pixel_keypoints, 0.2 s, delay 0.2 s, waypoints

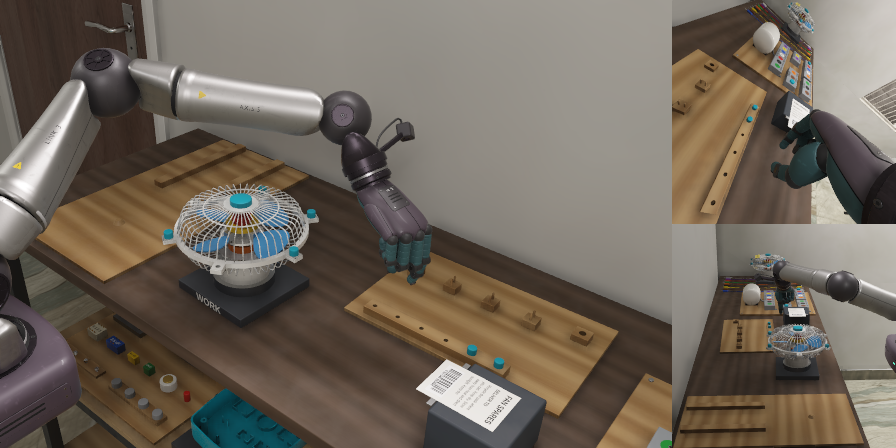R 97 68 1057, -1 87 49, 68 37 -64, 12, tips 15 28 125, 15 66 126, 6 44 74, -10 40 66, -21 39 59. Base. Camera 751, 3 -86 -52

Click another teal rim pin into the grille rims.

R634526499615621502635637501t499500500i500500500m500500500r500500500l500500501 B500500500
